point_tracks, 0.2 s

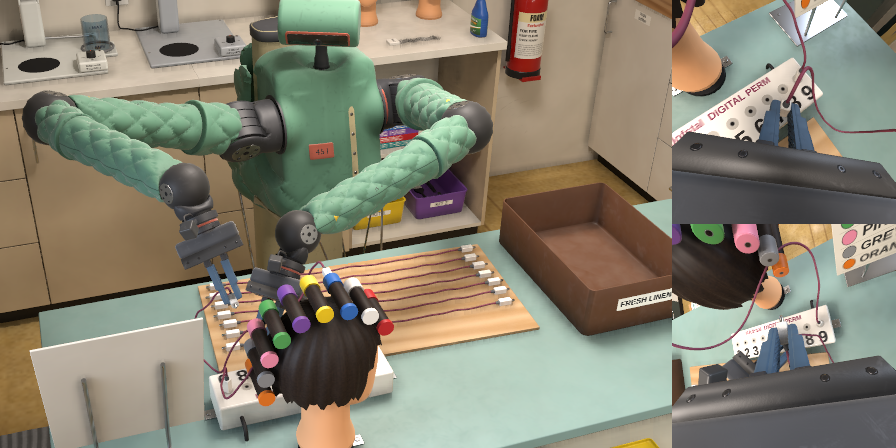R -186 126 1641, 39 92 1, -91 39 -10, 12. L -139 212 1733, -32 94 -15, -87 -22 44, 12. Base. Camera 1210, 0 -85 -52
0: (203.4, 232.1, 1.640)
1: (238.4, 290.5, 1.643)
2: (221.9, 297.7, 1.640)
10: (282.1, 275.6, 1.752)
11: (254.2, 333.7, 1.740)
12: (268.3, 338.3, 1.726)
base: (0.000, 0.000, 0.000)

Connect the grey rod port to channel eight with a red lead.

0: (206.8, 241.0, 1.626)
1: (239.7, 300.9, 1.628)
2: (229.2, 305.6, 1.626)
10: (277.4, 284.6, 1.743)
11: (250.0, 343.1, 1.720)
12: (259.2, 346.1, 1.712)
